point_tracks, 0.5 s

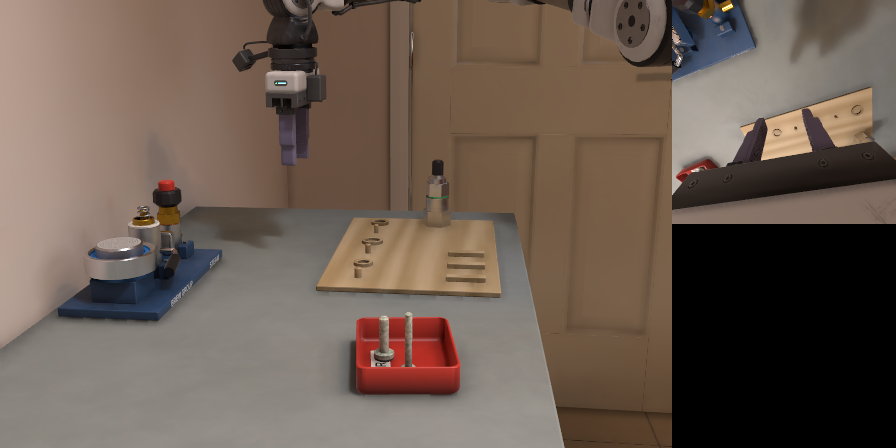R -60 -103 1174, 1 97 26, 26 -25 93, 50. Base. Camera 360, -2 -97 -26
0: (292.1, 69.1, 1.143)
1: (286.9, 156.6, 1.141)
2: (301.4, 148.4, 1.206)
base: (0.000, 0.000, 0.000)

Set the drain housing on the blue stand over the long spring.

0: (365.9, 66.6, 1.206)
1: (360.8, 149.5, 1.204)
2: (371.7, 142.1, 1.269)
